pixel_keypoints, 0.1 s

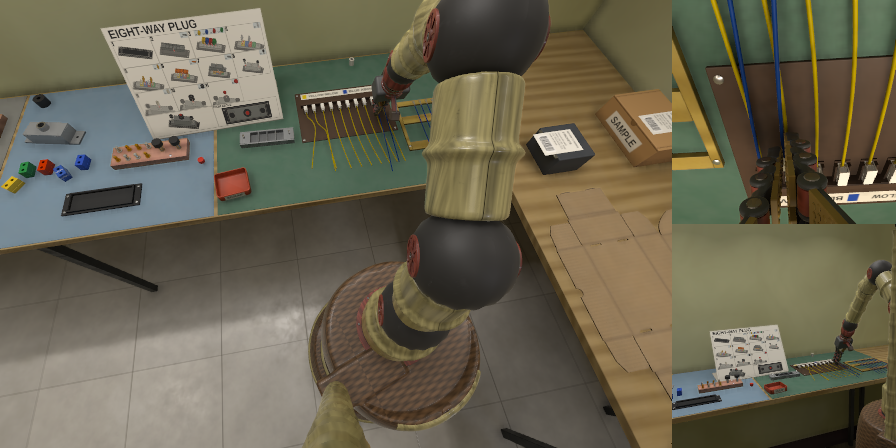R 136 -375 948, -8 -5 100, -99 14 -7, 1. Base. Camera 737, 0 -42 -91

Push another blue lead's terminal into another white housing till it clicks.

R549302501542324500539325501 B500500500
